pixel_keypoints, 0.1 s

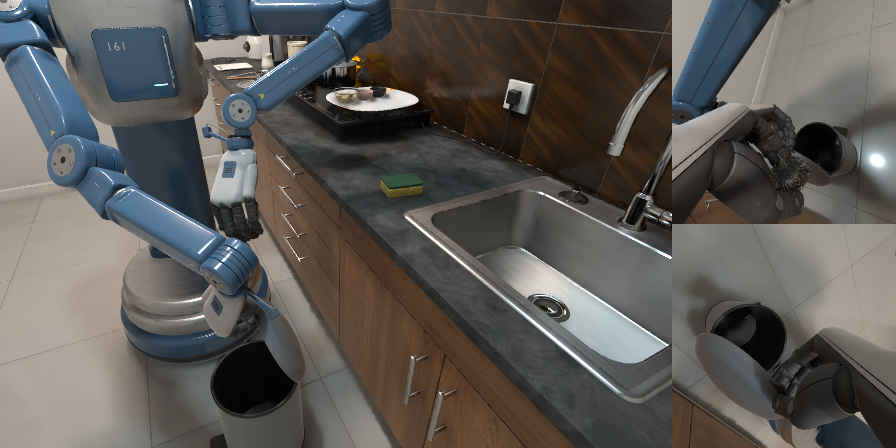R -198 220 941, 31 17 94, -72 69 12, 6, tips 22 61 175, 30 92 177, 6 86 178, -18 84 173, -39 88 155. L -230 2 973, 22 71 67, 30 -70 65, 49, tips 21 -31 176, 29 -101 178, 6 -101 178, -17 -95 173, -39 -98 155. Camera 1280, 0 -84 -54

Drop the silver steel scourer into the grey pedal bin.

R393634500423626501418634500t500503499i500498500m500498499r500500500l500501500 L376469527403508517393531527t501492498i500505499m500503499r500500500l500500500
